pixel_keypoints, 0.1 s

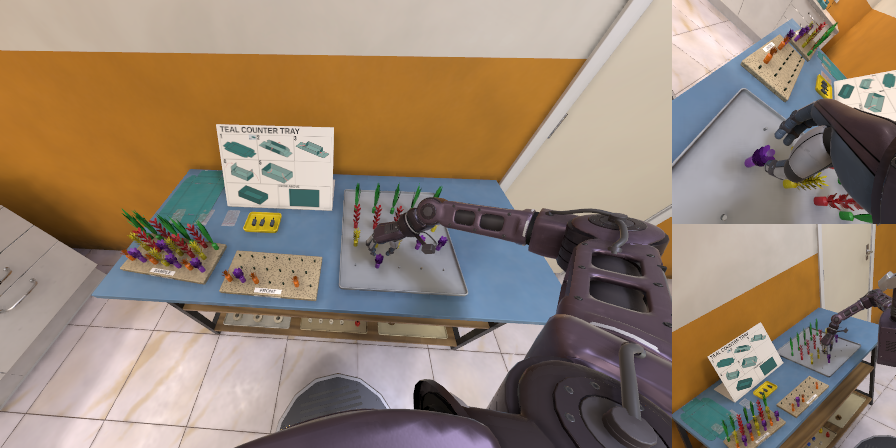R 132 82 658, 0 64 77, -99 -12 10, 27, tips 13 19 105, 20 59 105, 5 60 105, -8 34 55, -18 33 50. Base. Head -12 50. Camera 646, 0 -64 -77

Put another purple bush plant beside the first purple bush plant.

R550507518550545516537543515t500500500i500500500m500500501r500500500l500500500
